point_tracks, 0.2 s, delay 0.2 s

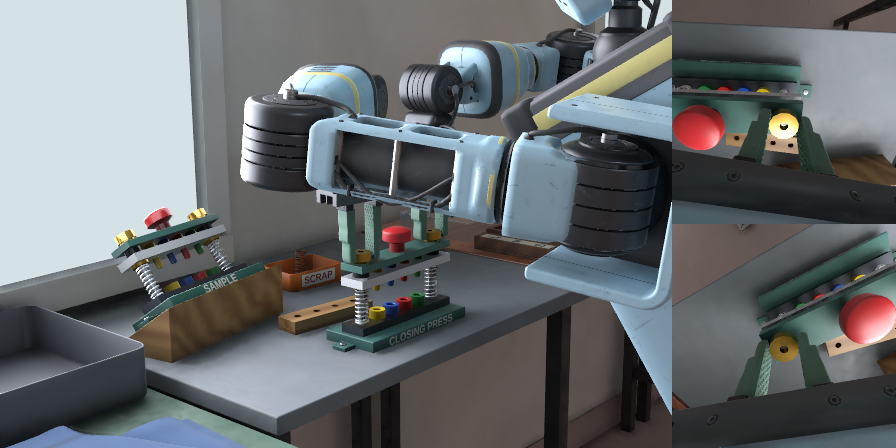R 141 8 1620, 2 98 22, -83 13 -54, 29. L 35 37 1510, 3 97 22, -81 16 -57, 29. Base. Camera 518, -2 -97 -23
0: (430.0, 147.9, 1.595)
1: (442.8, 226.0, 1.634)
2: (416.7, 230.5, 1.607)
10: (357.5, 164.2, 1.483)
11: (345.7, 253.1, 1.496)
12: (374.1, 246.9, 1.524)
base: (0.000, 0.000, 0.000)

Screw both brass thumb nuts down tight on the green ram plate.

0: (429.8, 144.9, 1.593)
1: (447.0, 222.4, 1.637)
2: (411.9, 228.3, 1.602)
10: (357.4, 160.9, 1.482)
11: (340.7, 250.9, 1.490)
12: (378.7, 242.7, 1.528)
